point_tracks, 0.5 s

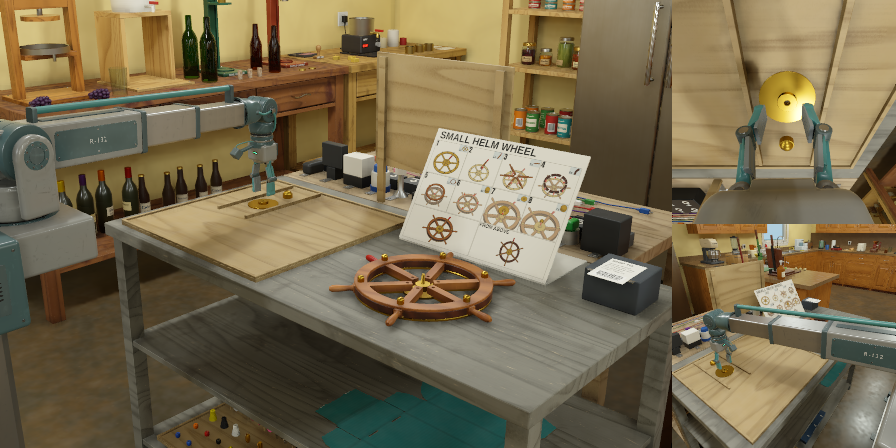R -206 -100 2215, 0 94 33, -74 -22 64, 46. Camera 703, 0 -94 -33
0: (261.1, 146.5, 2.175)
1: (270.6, 190.0, 2.194)
2: (254.8, 185.5, 2.236)

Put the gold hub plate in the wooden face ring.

0: (260.5, 150.8, 2.183)
1: (269.9, 194.0, 2.203)
2: (254.2, 189.4, 2.245)
